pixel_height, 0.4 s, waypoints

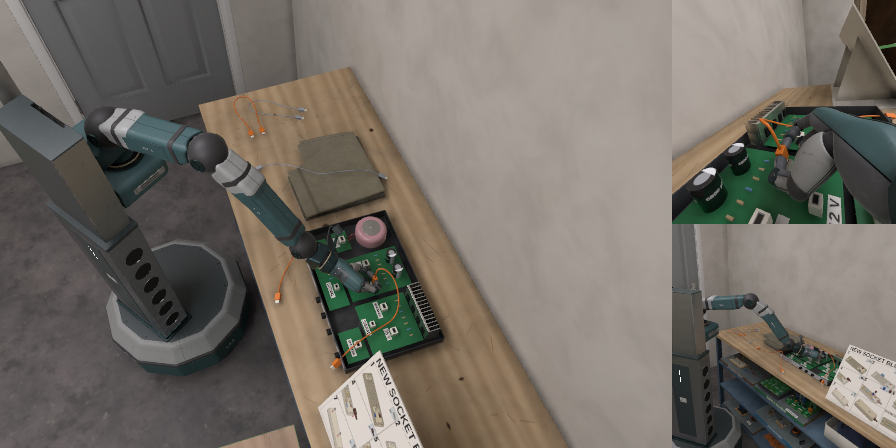R 115 1372 714, 77 60 21, 34 -12 -93, 4, tips 18 33 106, 21 60 107, 7 45 62. Base. Camera 1410, 0 83 55, 100 0 0

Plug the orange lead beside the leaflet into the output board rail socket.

R376281029502501501496t501518489i501482489m500500500 B500500500
